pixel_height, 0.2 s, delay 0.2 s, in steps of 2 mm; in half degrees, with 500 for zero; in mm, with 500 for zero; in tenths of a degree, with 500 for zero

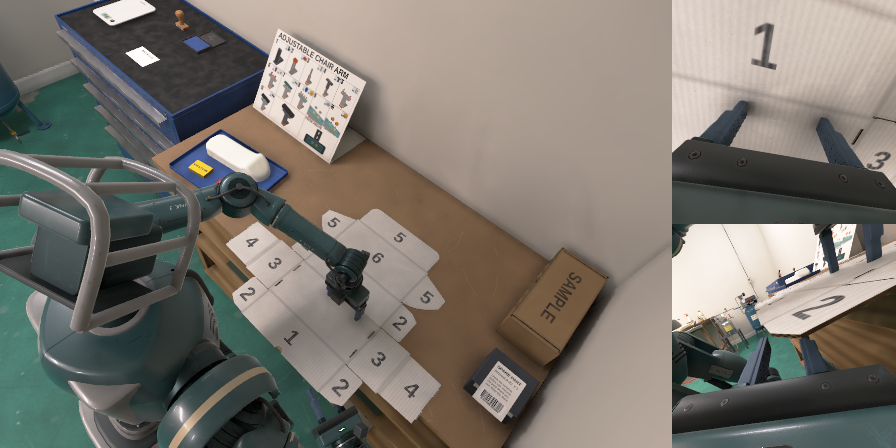R 17 1078 282, -48 -6 87, 86 17 49, 36. L 79 1029 494, 0 100 1, 72 1 -69, 90. Base. Camera 1845, 4 80 59, 100 -5 0

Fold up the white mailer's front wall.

R318387395495498495500 L343304405 B500500500
